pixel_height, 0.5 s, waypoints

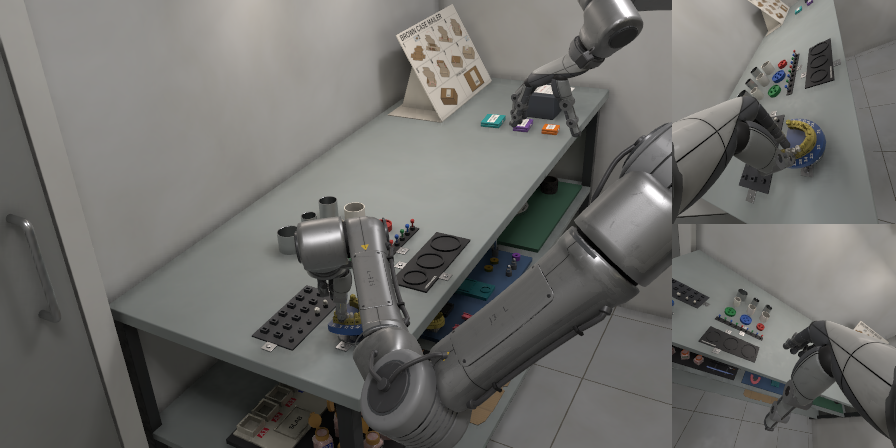R 358 535 1305, 0 100 0, -72 0 70, 104, tips 9 -10 133, 25 112 135, 7 113 135, -11 113 131. L -50 771 1077, 0 100 0, -1 0 -100, 1, tips 16 -37 134, 17 -62 135, 7 -47 77, -10 -43 68. Base. Camera 843, -4 48 88, 100 8 0

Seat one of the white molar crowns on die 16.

R543124308 L341310070500500500499t500499500i500501500m500500500r500500500 B500500500
